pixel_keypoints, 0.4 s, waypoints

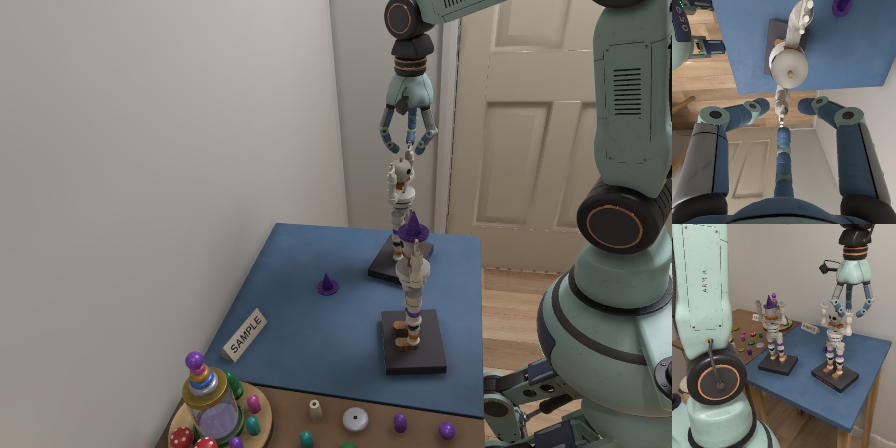R 149 -164 991, 6 82 57, -69 -37 61, 38, tips 0 -27 146, 23 13 146, -24 13 147. Base. Camera 1549, -8 -81 -59

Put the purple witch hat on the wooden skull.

R592262403589353450558322436t500491500i508504500m493504500
